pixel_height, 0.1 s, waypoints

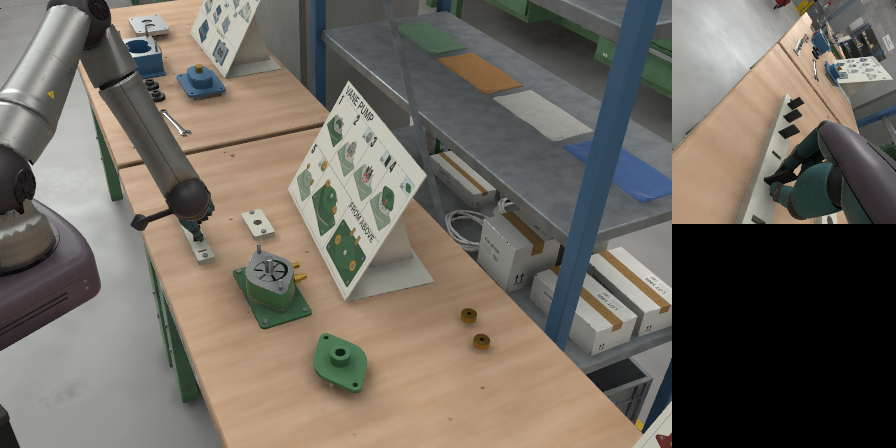R -289 897 1201, 16 96 21, -39 -13 91, 0, tips 15 38 124, 16 55 126, 7 44 68, -10 41 60, -21 40 55. Base. Camera 927, 0 59 81, 100 -1 0

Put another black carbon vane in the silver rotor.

R195228042500499490507t500493500i499508499m500500503r501499501l500499501 B500500500
